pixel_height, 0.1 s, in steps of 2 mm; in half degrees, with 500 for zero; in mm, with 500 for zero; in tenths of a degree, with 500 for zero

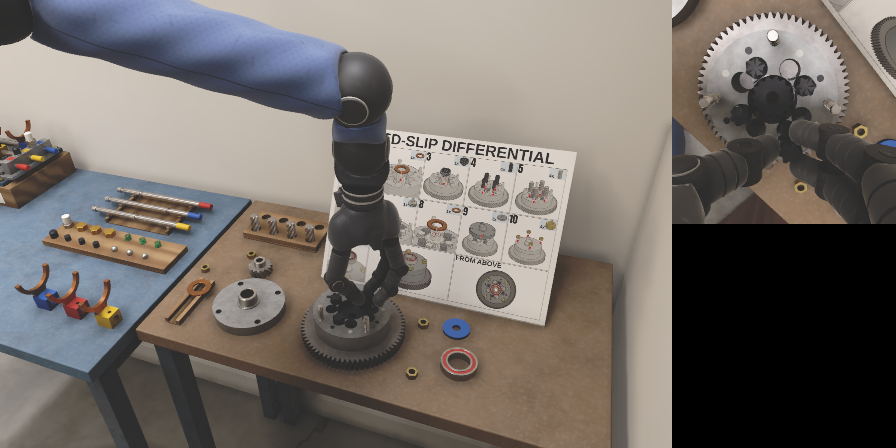R 15 614 686, 0 100 1, 92 0 38, 6, tips 0 -14 176, 15 13 178, -15 16 178. Base. Camera 1524, -3 57 82, 100 6 0

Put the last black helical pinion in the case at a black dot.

R364293453500500498494t500509496i500494497m500493497
